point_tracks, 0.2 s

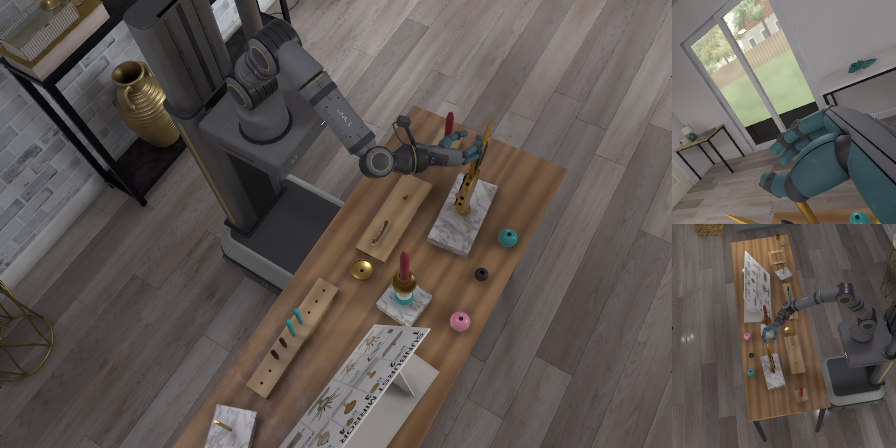R 287 -184 1202, 66 -55 51, 75 52 -41, 19, tips 13 23 104, 20 55 106, 5 55 105. Base. Camera 2103, -10 -46 -88
0: (437.6, 165.0, 1.141)
1: (461.4, 132.8, 1.210)
2: (477.1, 141.1, 1.194)
3: (0.013, 0.023, 0.104)
4: (0.020, 0.055, 0.106)
5: (0.005, 0.055, 0.105)
base: (0.000, 0.000, 0.000)

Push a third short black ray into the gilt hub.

0: (411.6, 185.6, 1.145)
1: (440.2, 153.1, 1.211)
2: (454.9, 162.7, 1.194)
4: (0.019, 0.055, 0.106)
5: (0.006, 0.055, 0.105)
base: (0.000, 0.000, 0.001)
